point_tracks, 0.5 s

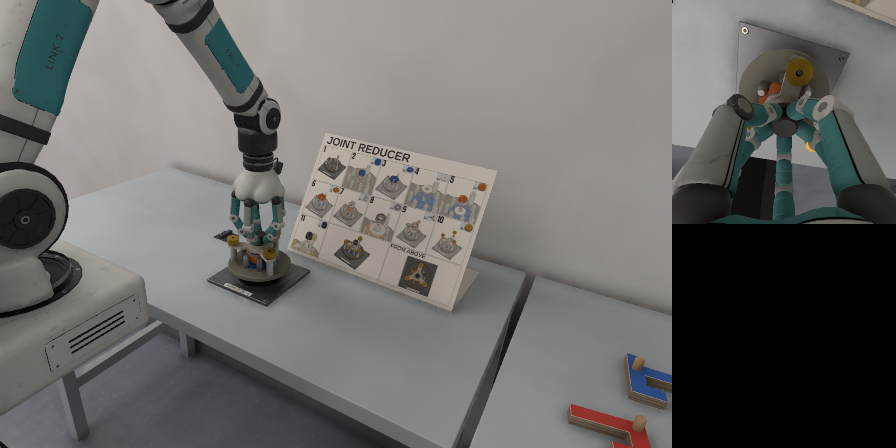R -161 22 993, -6 90 43, 34 42 -84, 22, tips 0 -17 145, 18 -6 145, 12 16 145, -11 16 145, -18 -5 145. Base. Camera 565, 5 -90 -43
0: (257.7, 180.0, 0.941)
1: (256.6, 229.1, 1.010)
2: (260.6, 237.9, 0.975)
3: (0.000, -0.017, 0.145)
4: (0.018, -0.006, 0.145)
5: (0.012, 0.016, 0.145)
6: (-0.011, 0.016, 0.145)
7: (-0.018, -0.005, 0.145)
base: (0.000, 0.000, 0.000)

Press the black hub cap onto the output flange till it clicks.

0: (257.5, 179.9, 0.940)
1: (256.4, 228.6, 1.012)
2: (260.7, 238.3, 0.973)
3: (0.000, -0.019, 0.145)
4: (0.021, -0.006, 0.145)
5: (0.014, 0.018, 0.145)
6: (-0.012, 0.018, 0.145)
7: (-0.019, -0.006, 0.145)
